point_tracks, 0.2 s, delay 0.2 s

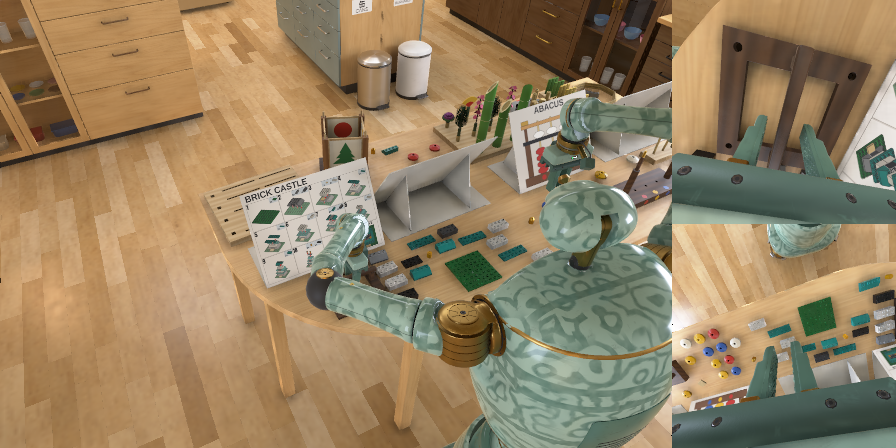R 566 -99 1281, 2 72 70, -94 25 -23, 18. L 49 160 1506, 2 73 69, -44 -61 66, 40. Base. Camera 1209, -2 -72 -69
0: (568.8, 146.1, 1.198)
1: (560.6, 182.8, 1.286)
2: (548.3, 186.1, 1.277)
10: (351.1, 248.6, 1.423)
11: (346.5, 269.3, 1.526)
12: (355.7, 282.8, 1.486)
base: (0.000, 0.000, 0.000)

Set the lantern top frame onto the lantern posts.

0: (568.9, 146.1, 1.198)
1: (560.7, 182.8, 1.286)
2: (548.4, 186.1, 1.277)
10: (351.0, 248.7, 1.423)
11: (349.3, 273.6, 1.512)
12: (352.6, 278.4, 1.498)
